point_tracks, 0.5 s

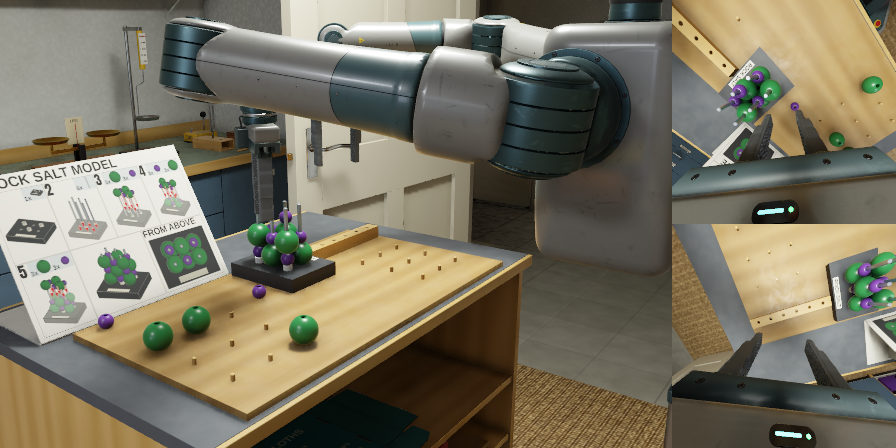R 2 -147 1563, 2 96 27, -90 14 -42, 80. L -135 -25 1298, 1 96 28, 28 26 -92, 44. Base. Camera 502, -2 -96 -27
0: (334.9, 103.9, 1.530)
1: (355.5, 155.5, 1.584)
2: (315.7, 159.7, 1.542)
10: (259.8, 146.2, 1.265)
11: (265.9, 214.0, 1.269)
12: (259.6, 205.7, 1.328)
base: (0.000, 0.000, 0.000)

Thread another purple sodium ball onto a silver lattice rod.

0: (334.9, 104.0, 1.531)
1: (355.5, 155.6, 1.585)
2: (315.7, 159.8, 1.543)
10: (254.3, 201.2, 1.260)
11: (262.8, 268.8, 1.265)
12: (252.3, 258.8, 1.321)
